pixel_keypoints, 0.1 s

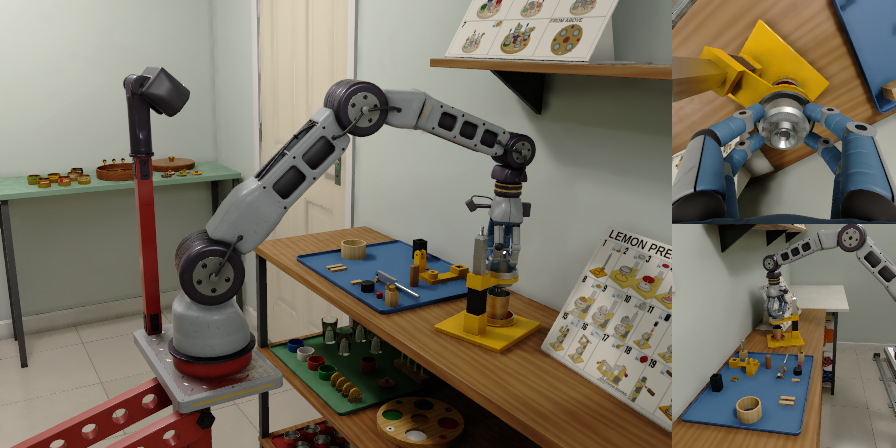R 375 81 1496, -4 97 24, 6 -24 97, 42, tips 20 -28 146, 18 29 147, -18 30 147, -18 -31 146. Base. Camera 1449, 1 -96 -26

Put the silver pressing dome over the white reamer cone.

R668471499666555494660540504t499491500i500508499m500507499r500492500 B500500500
